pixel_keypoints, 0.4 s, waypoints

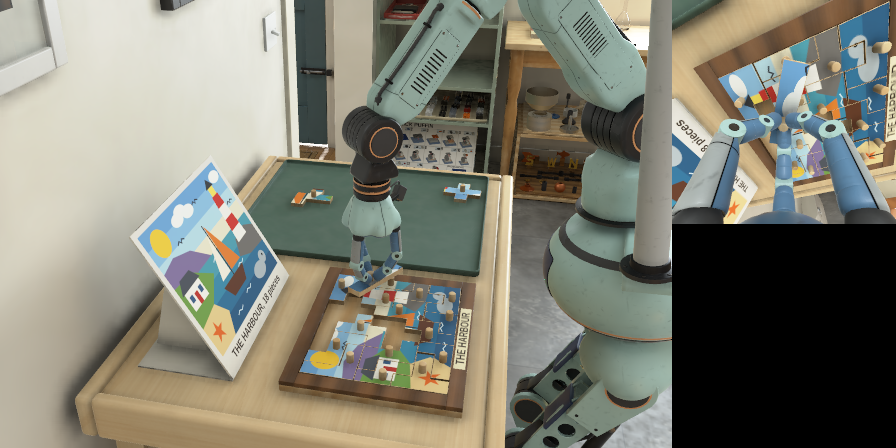R 60 82 1204, 2 87 48, 43 43 -79, 7, tips 0 -12 146, 9 5 146, -11 6 146. Base. Camera 729, -1 -88 -48

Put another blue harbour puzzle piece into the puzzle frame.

R496512445492605443501611451t500508496i490495494m510494495 B500500500
